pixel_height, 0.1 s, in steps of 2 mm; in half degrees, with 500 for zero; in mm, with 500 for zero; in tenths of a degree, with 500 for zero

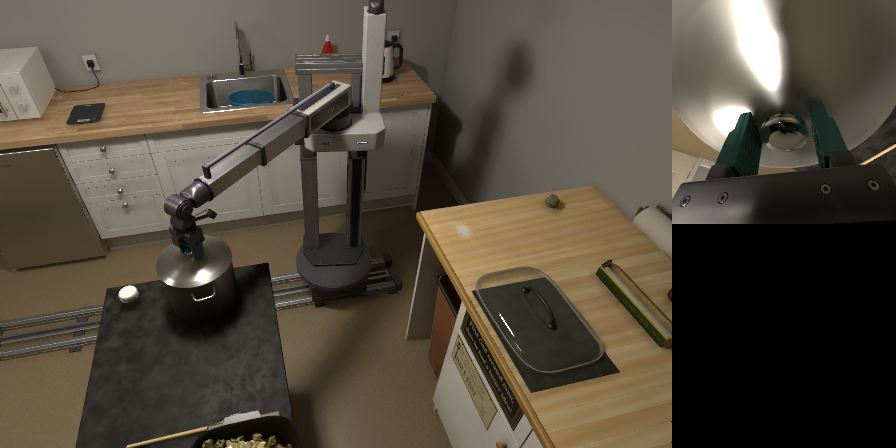R -470 1038 1034, 0 100 0, 85 0 -53, 49. Base. Camera 2107, 0 67 75, 100 0 0

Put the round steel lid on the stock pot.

R191249534500500500512 B500500500
